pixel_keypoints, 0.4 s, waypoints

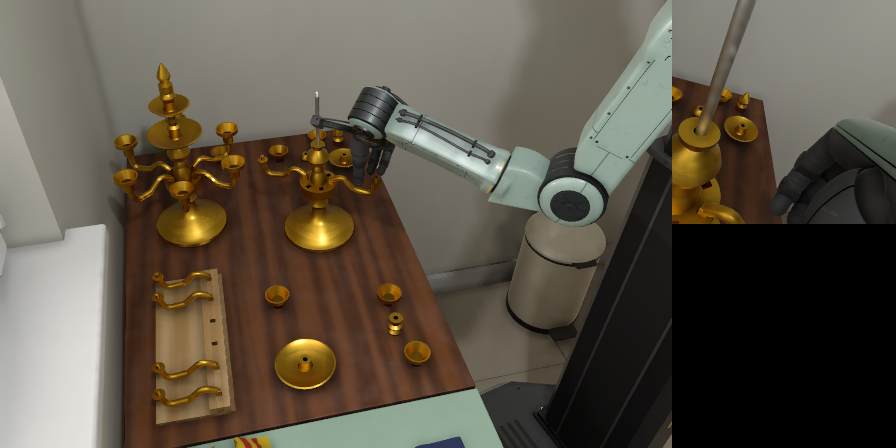R 53 -107 1333, -12 71 70, 29 -65 71, 23, tips 19 36 148, 27 77 150, 5 77 150, -16 78 145. Base. Camera 1009, 0 -74 -68

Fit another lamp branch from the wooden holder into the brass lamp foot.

R534358508521439506528418509t500500500i500500500m500500500 B500500500
